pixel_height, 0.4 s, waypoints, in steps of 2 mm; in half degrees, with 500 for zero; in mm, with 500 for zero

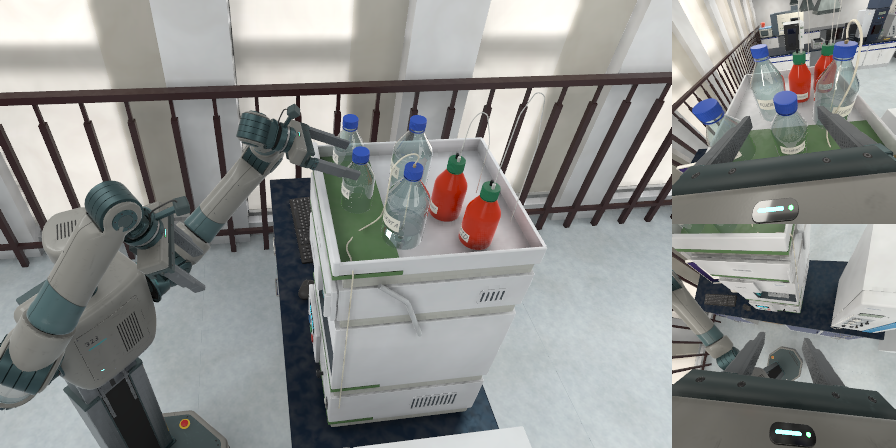R -245 813 695, 32 90 30, 19 24 -95, 70. L 70 810 1076, 90 42 16, 18 -2 -98, 123. Camera 2625, 3 70 72, 100 -5 0

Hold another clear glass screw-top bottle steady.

R196268906500499501500 L393135939496462510505
